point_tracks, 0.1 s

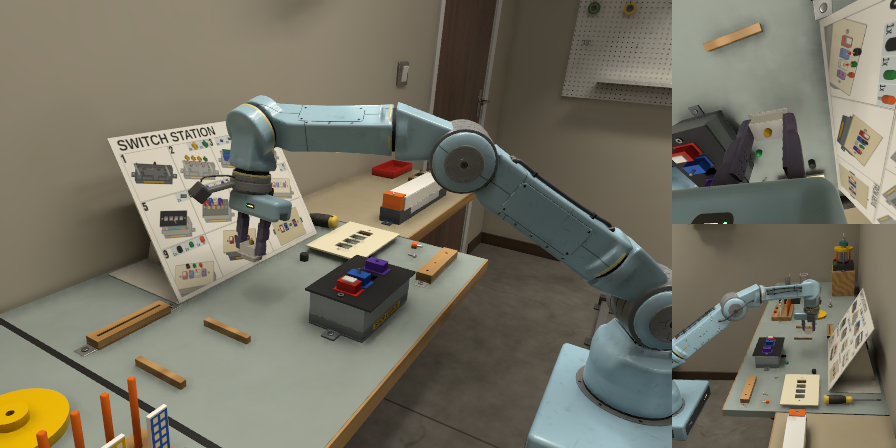R -156 30 848, -15 97 21, -81 -24 53, 33. Camera 437, 5 -94 -34
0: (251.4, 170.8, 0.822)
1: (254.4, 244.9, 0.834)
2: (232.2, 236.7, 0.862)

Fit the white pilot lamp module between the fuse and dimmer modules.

0: (267.9, 145.8, 0.808)
1: (264.0, 219.3, 0.827)
2: (254.3, 216.2, 0.839)
